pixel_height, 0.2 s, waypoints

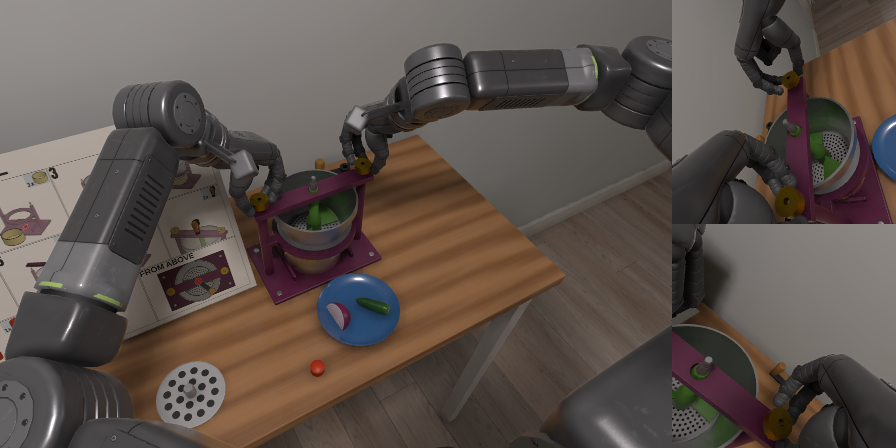R 58 481 558, 1 100 -1, -55 1 84, 18, tips 5 33 122, 24 71 125, 5 60 122, -9 41 58, -22 41 53. L -103 480 473, -1 100 -1, -62 -1 -78, 25, tips 18 -24 124, 23 -64 125, 7 -66 125, -9 -40 59, -21 -40 54. Base. Camera 666, 2 75 67, 100 -2 0

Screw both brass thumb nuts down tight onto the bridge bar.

R363164186501445501499t504501500i500498500m500502500r500500499l500500500 L258199187501446499499t500500500i500501500m500500500r500500500l500500500 B500500500
